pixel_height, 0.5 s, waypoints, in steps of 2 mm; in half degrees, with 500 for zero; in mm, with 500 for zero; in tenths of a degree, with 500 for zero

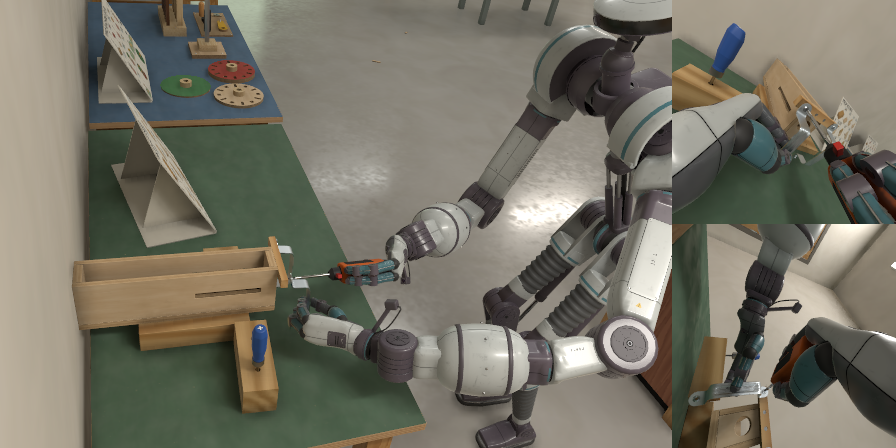R 148 921 1052, -95 6 -31, 24 -49 -84, 35, tips 22 32 153, 29 87 154, 5 88 154. L 65 992 1016, -32 29 90, 95 1 33, 1, tips 21 -46 153, 28 -68 155, 6 -68 155. Base. Camera 1888, 8 60 80, 99 -13 0

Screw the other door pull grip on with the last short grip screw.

R345273483500500500485t503537486i501474492m500487496 L308303448500500500499t503478492i501518492m501507496
